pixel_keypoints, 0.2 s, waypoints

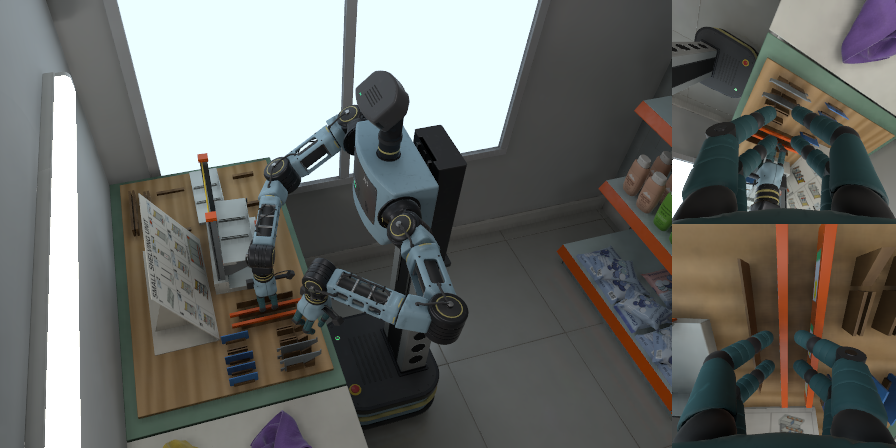R -213 241 1885, -2 68 73, 28 71 -65, 21, tips 18 -18 131, 19 18 131, -19 18 131, -19 -19 131. L -64 259 1620, -11 61 78, -70 51 -50, 15, tips 19 15 131, 19 -16 131, -19 -15 131, -19 16 131. Base. Camera 1611, 2 -68 -73

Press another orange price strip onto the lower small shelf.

R428584507429611508433630505t500500500i500500500m500500500r500500500 L479610500469652499481638501t500500499i500500499m500499500r500500500 B500500500
